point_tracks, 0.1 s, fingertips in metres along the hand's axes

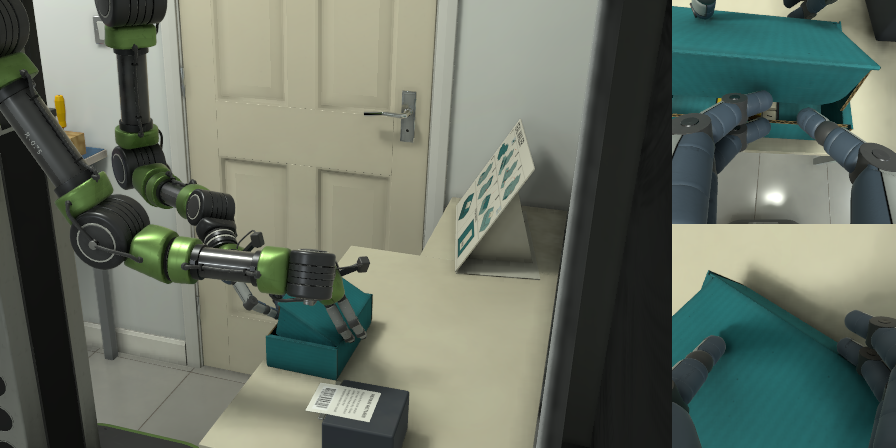R 20 165 1404, 35 59 72, 28 67 -69, 91, tips 0 -56 145, 12 54 147, -12 50 147. L -110 155 1413, 71 70 1, -34 36 -87, 19, tips 0 19 145, 12 -17 147, -12 -17 146. Base. Camera 1563, 1 -92 -39
0: (322.3, 276.7, 1.317)
1: (337.6, 289.8, 1.442)
2: (354.7, 334.8, 1.366)
3 thumb: (0.000, -0.056, 0.145)
4 index: (0.012, 0.054, 0.147)
5 middle: (-0.012, 0.050, 0.147)
10: (230.6, 260.5, 1.412)
11: (271.9, 310.6, 1.396)
12: (280.6, 301.0, 1.430)
13 thumb: (0.000, 0.019, 0.145)
14 index: (0.012, -0.017, 0.147)
15 middle: (-0.012, -0.017, 0.146)
base: (0.000, 0.000, 0.000)

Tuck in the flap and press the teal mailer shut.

0: (319.4, 275.8, 1.327)
1: (334.0, 294.6, 1.449)
2: (354.1, 334.2, 1.369)
5 middle: (-0.012, 0.047, 0.147)
10: (233.3, 260.2, 1.410)
11: (269.5, 314.7, 1.402)
12: (278.4, 304.8, 1.437)
14 index: (0.012, -0.019, 0.148)
15 middle: (-0.012, -0.018, 0.146)
